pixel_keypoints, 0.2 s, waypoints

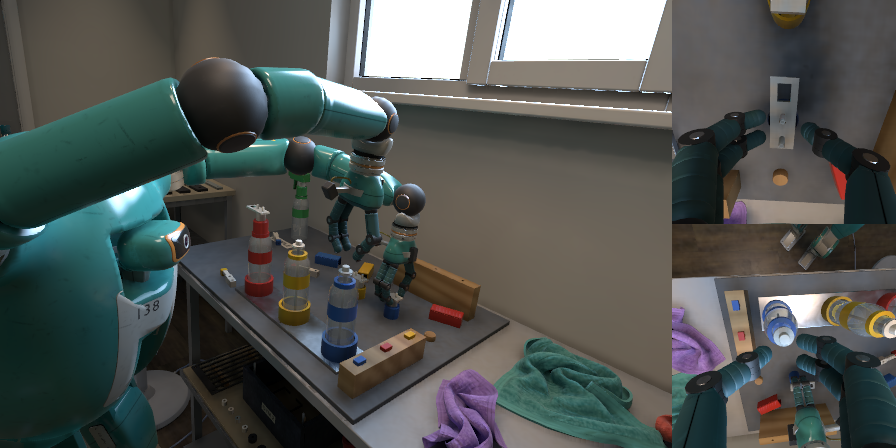R 27 45 734, -16 92 36, -64 -37 67, 24, tips 0 -21 145, 12 20 146, -12 20 146. L 139 169 954, -10 95 30, 75 -12 64, 34, tips 0 25 144, 12 -26 146, -12 -26 146. Base. Camera 510, 8 -95 -31

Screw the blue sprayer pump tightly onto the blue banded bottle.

R525443500t500499500i500500500m500500500 L563548508564612510547622505t500503501i500498501m500498501 B500500500
